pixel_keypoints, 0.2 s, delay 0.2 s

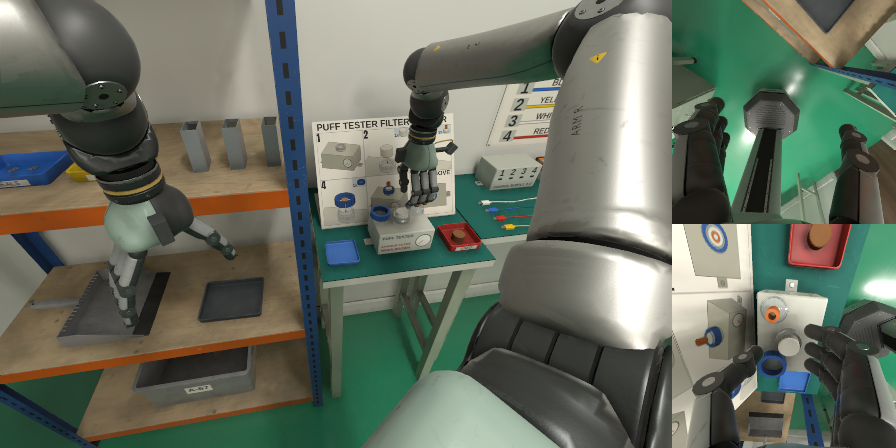R 192 -77 762, 0 77 64, 32 60 -73, 48, tips 0 -33 145, 23 31 147, 0 32 147, -23 31 147. L -224 76 428, 0 78 63, 74 -43 53, 126, tips 0 76 145, 23 -74 147, 0 -74 147, -23 -74 147. Base. Camera 566, 0 -77 -63

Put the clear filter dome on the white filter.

R590384521571438518591457521t500499500i500500500m500500500r500501501 L312477502392540501289620501 B500500500
